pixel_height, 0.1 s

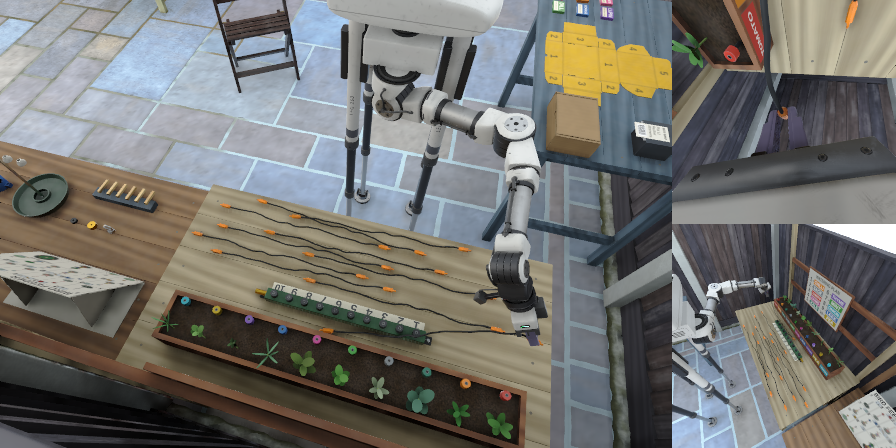R 439 922 228, 43 79 -44, 24 37 90, 12. Base. Camera 1151, -2 86 51, 100 2 0

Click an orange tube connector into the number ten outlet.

R533324268498486513488 B500500500
